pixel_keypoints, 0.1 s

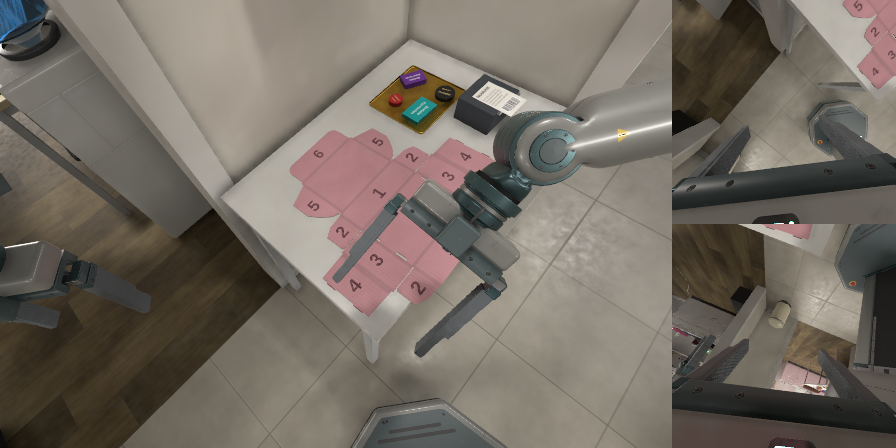R 61 110 441, -58 74 34, 75 65 -14, 128. L -347 124 485, 10 47 88, 99 -17 -2, 128. Base. Camera 1539, -10 -47 -88

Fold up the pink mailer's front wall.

R626513568532573568621635640 L183588500310614500211639500 B500500500
